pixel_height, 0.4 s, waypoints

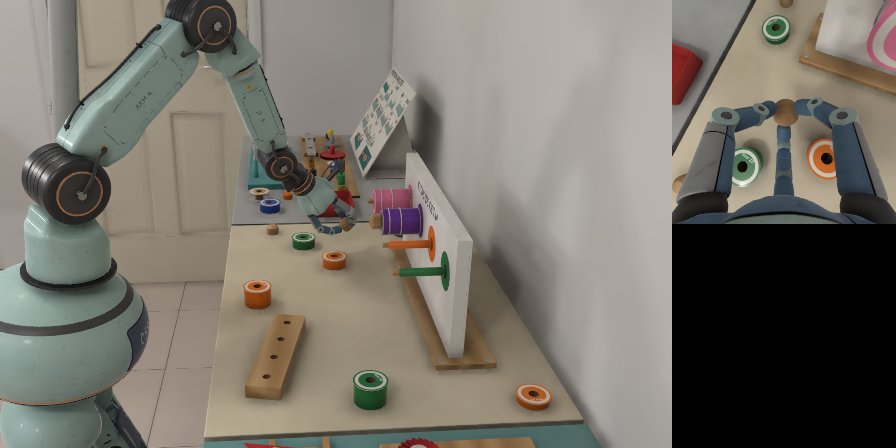R 22 652 1590, 58 72 38, 8 42 -91, 24, tips 0 -18 146, 18 11 146, -18 10 146. Base. Camera 729, 0 38 92, 100 -1 0

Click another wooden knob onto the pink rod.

R348212110495516443485t500513493i482489490m518492491 B500500500
